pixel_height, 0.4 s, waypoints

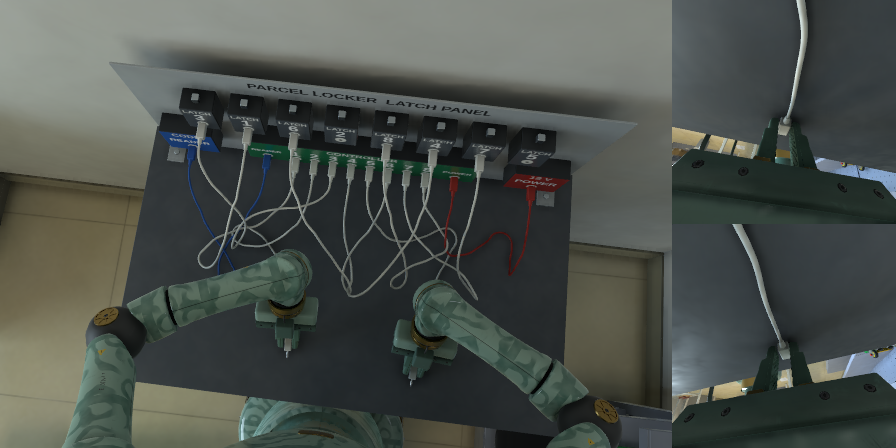R 147 1188 -38, -11 85 -52, 98 0 -22, 17. L -98 1188 16, -4 85 -52, 100 0 -8, 17. Base. Camera 1203, 0 98 21, 100 0 0

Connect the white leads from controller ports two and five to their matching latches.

R413368024500501499483 L287339024500499500483
